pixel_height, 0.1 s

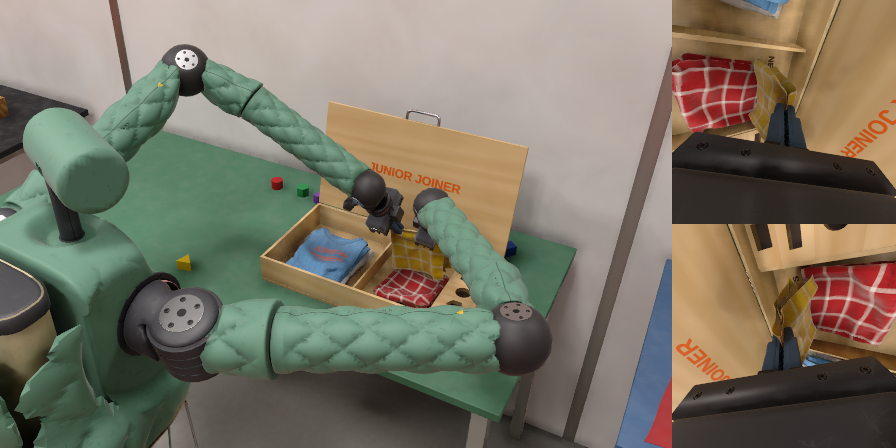R 243 1010 1422, 12 82 56, -41 56 -72, 3. L 159 1011 1469, 42 82 39, 41 -56 72, 3. Base. Camera 1172, 0 56 83, 100 0 0

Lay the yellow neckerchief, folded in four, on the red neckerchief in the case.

R428245152500500500501 L393234152501500500501 B500500500
